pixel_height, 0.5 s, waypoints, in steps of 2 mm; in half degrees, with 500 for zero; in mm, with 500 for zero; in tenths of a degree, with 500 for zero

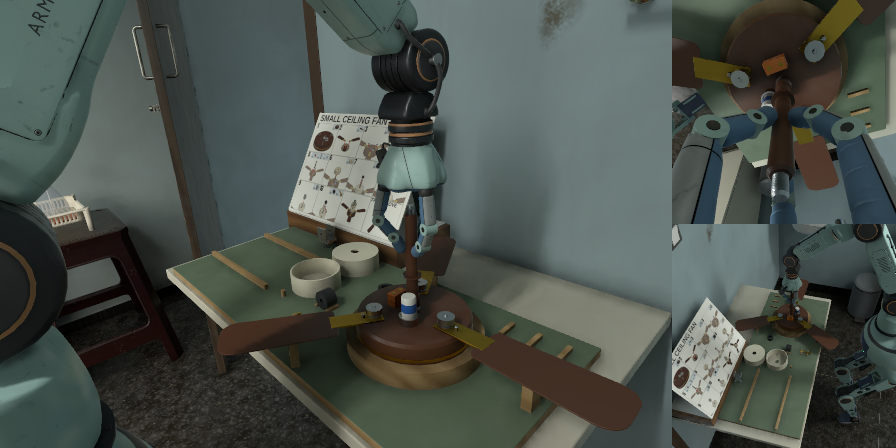R 93 251 566, -1 100 -1, 98 0 -18, 12, tips 0 -15 146, 11 6 146, -13 7 146. Base. Camera 1198, -3 35 94, 100 8 0

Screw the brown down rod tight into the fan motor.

R411243473499625499488t500511495i484494491m514490491 B500500500
